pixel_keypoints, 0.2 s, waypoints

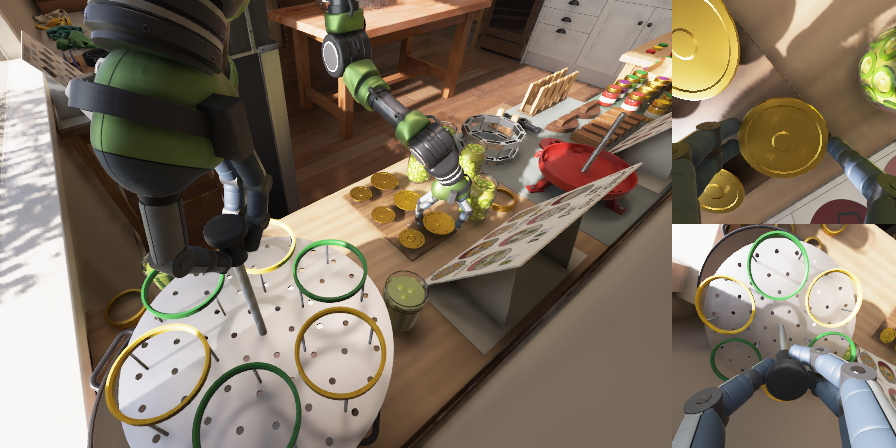R -91 18 262, 2 68 74, 36 -69 63, 10, tips 0 -15 144, 12 13 146, -12 13 146. L 277 -9 826, 1 68 73, 98 13 -13, 81, tips 0 49 146, 12 -49 147, -12 -49 147. Base. Camera 641, -2 -68 -73

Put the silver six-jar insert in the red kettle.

R262412520333595527353570496t500527485i500478489m500480490 L614442500619497501585490499t500498500i500501500m500501500 B500500500
